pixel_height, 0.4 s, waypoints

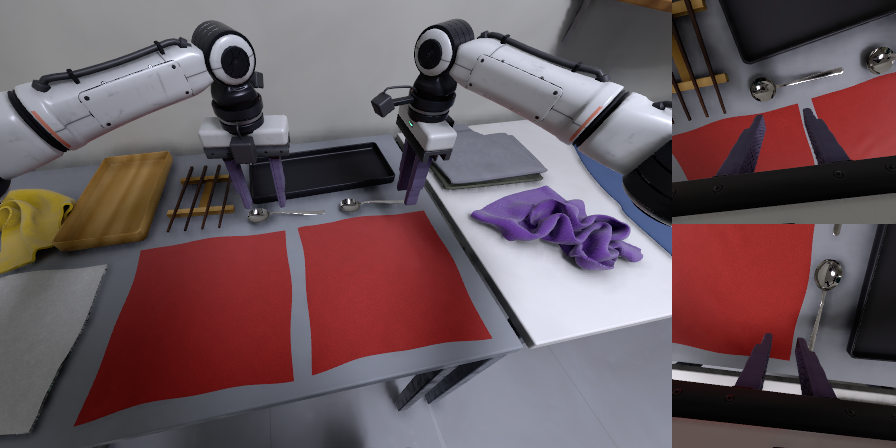R 147 378 430, 0 100 0, -18 0 98, 34. L -141 372 398, 0 100 4, 100 0 6, 56. Base. Head 0 48. Camera 468, 0 74 67, 100 0 0

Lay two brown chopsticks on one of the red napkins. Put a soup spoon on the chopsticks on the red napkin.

R376190055501500500500 L217182062505493501500 B500500500
